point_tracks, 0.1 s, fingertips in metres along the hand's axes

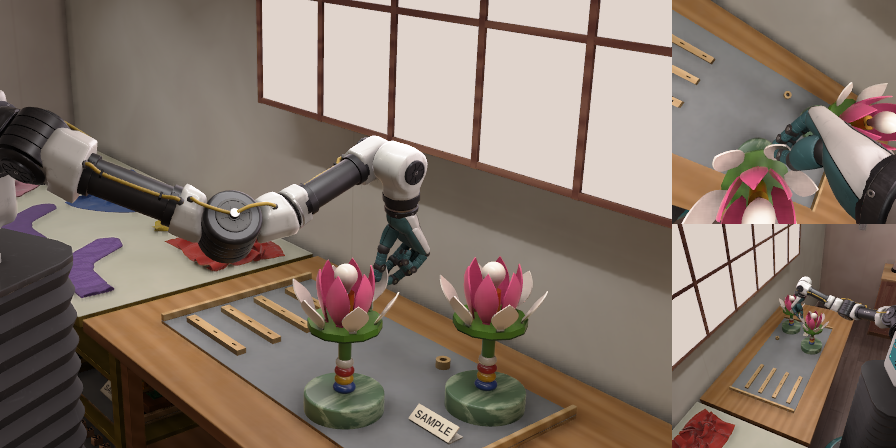R 84 95 1753, -48 87 13, 70 29 65, 0, tips 15 39 125, 25 51 126, 6 53 124, -10 41 61, -21 40 55. Base. Camera 915, 1 -94 -33
0: (413.4, 217.8, 1.737)
1: (377.3, 273.7, 1.746)
2: (384.7, 276.5, 1.759)
3 thumb: (0.015, 0.039, 0.125)
4 index: (0.025, 0.051, 0.126)
5 middle: (0.006, 0.053, 0.124)
6 ring: (-0.010, 0.041, 0.061)
7 little: (-0.021, 0.040, 0.055)
base: (0.000, 0.000, 0.000)

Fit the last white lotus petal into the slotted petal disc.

0: (414.7, 220.3, 1.741)
1: (377.3, 275.2, 1.749)
2: (384.6, 278.3, 1.761)
3 thumb: (0.017, 0.045, 0.123)
4 index: (0.023, 0.048, 0.125)
5 middle: (0.006, 0.050, 0.123)
6 ring: (-0.011, 0.041, 0.060)
7 little: (-0.021, 0.040, 0.056)
